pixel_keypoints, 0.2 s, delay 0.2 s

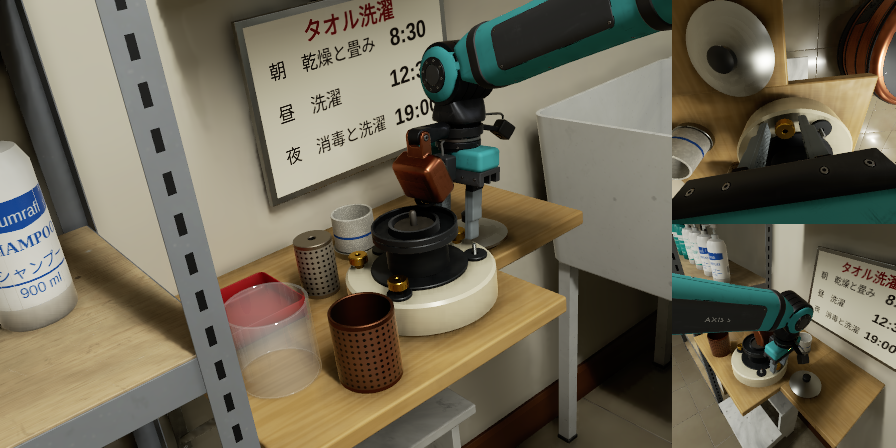R 178 4 1036, 5 95 31, 68 19 -71, 40. Camera 518, -16 -90 -40

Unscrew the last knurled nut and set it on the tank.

R607318456593440462625451459
